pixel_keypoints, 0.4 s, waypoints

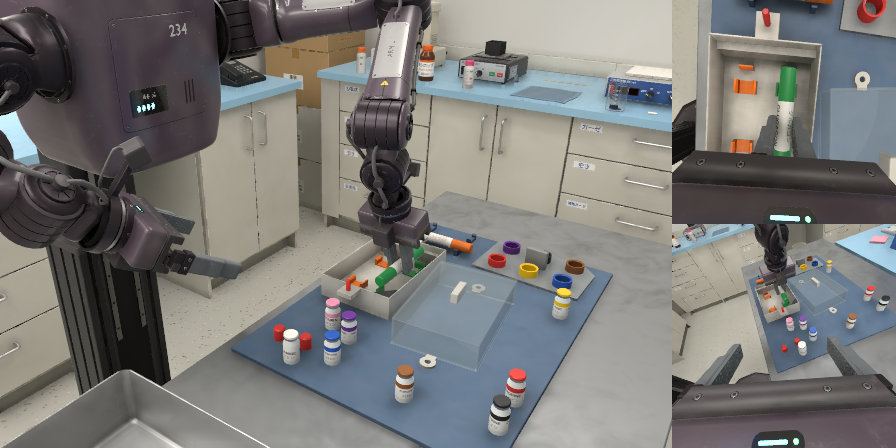R -164 28 754, 63 22 74, 62 44 -65, 110. L 113 68 1056, 18 75 64, 81 25 -53, 19. Base. Camera 1420, 0 -90 -43

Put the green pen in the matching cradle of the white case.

R284501500346498500395569500 L554484503571565504554557501 B500500500
